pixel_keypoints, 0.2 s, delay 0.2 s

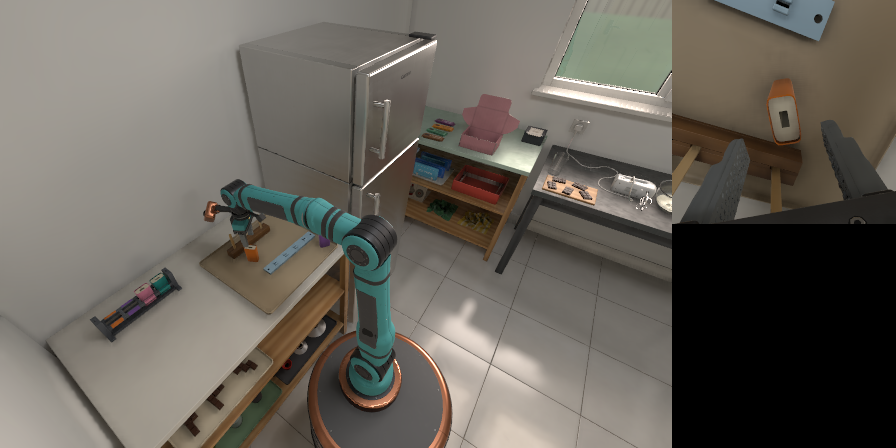R -354 57 1278, 0 74 68, -8 67 -73, 57. Base. Camera 1835, 0 -74 -67

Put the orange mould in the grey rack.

R407497522416520519410540520 B500500500
